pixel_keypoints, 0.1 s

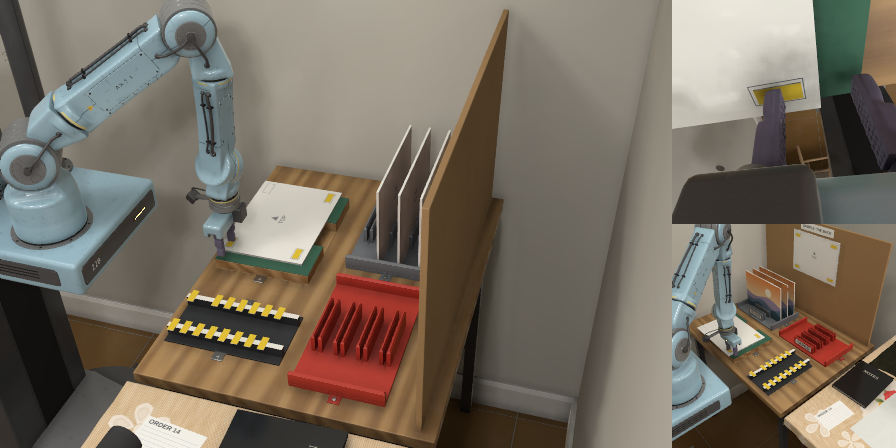R -238 30 1862, 4 80 60, -31 58 -75, 44. Base. Camera 1181, -4 -80 -60

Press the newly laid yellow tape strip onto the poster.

R388459503400511503388536503 B500500500
